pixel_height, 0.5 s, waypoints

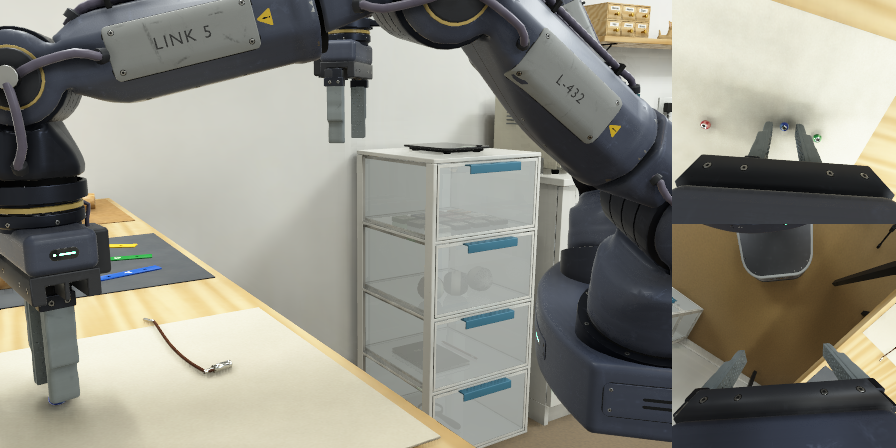R 17 43 907, 0 100 0, -27 0 -96, 110. L -219 206 463, 0 100 0, -63 0 78, 32. Camera 230, 0 19 98, 100 1 0

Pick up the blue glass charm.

R347131187 L055387013500500500478
